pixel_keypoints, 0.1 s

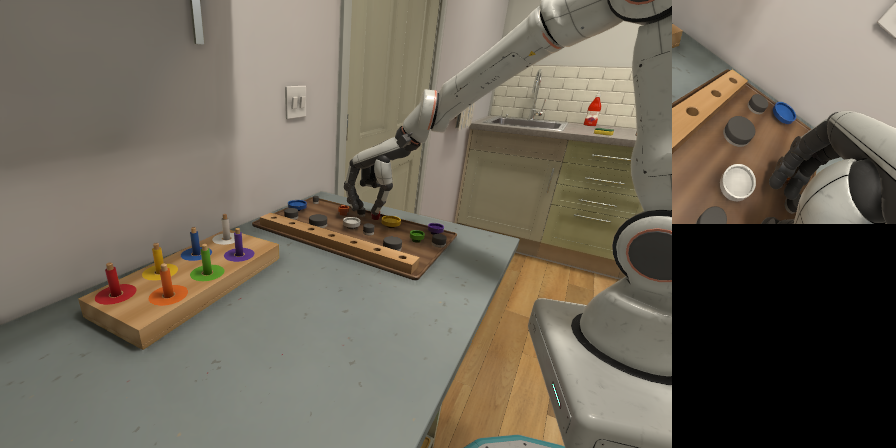R 81 -50 991, -7 91 41, -83 -28 49, 32, tips 22 40 177, 34 93 178, 9 94 178, -14 57 94, -30 55 85. Base. Camera 1248, 3 -92 -39

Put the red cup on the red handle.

R534404501537473502522467499t500500500i500500500m500500500r500500500l500500500 B500500500
